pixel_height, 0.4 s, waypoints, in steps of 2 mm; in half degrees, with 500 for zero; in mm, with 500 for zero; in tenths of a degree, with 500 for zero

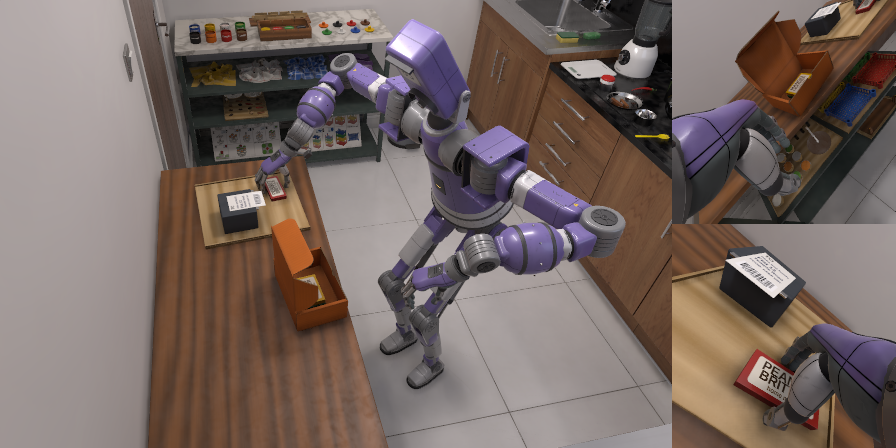R -187 1163 1457, 0 100 0, -93 0 -35, 67, tips 15 6 125, 21 89 126, 4 87 126, -12 86 122. L 245 1037 860, 0 100 0, 99 0 -14, 40, tips 15 -19 124, 21 -74 126, 4 -75 126, -13 -75 122. Base. Camera 2030, 2 67 74, 100 -2 0

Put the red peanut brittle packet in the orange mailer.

R274186434500500500487t500506500i500494500m500491500r500492500 Lt500500500i500500500m500500500 B500500500
